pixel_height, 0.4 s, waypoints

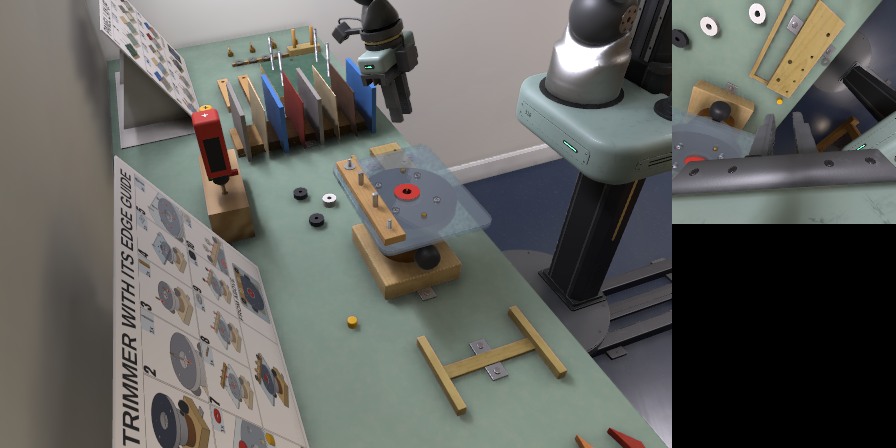R 92 471 834, 24 97 -11, 55 -4 83, 21. Base. Camera 641, -3 66 75, 100 5 0

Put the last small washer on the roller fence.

R421145043518507524500 B500500500
